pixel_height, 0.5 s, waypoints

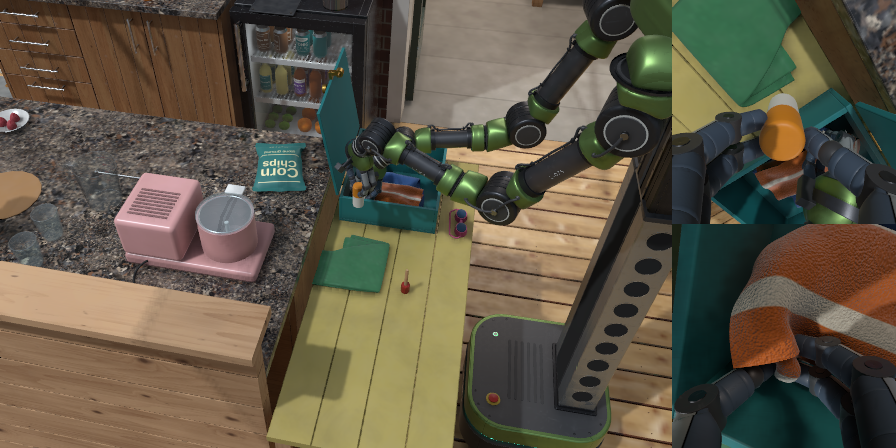R 76 1405 1494, -20 98 4, 95 18 24, 4, tips 0 -11 146, 12 13 147, -12 8 147. L 57 1258 1374, 0 100 1, -60 0 80, 24, tips 0 21 145, 12 -21 146, -12 -19 146. Base. Camera 1472, 0 72 70, 100 1 0

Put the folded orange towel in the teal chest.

R365199051502501509496t500529483i500477489m500475487 L358186214500500500485t500490497i500510497m500507498 B500500500
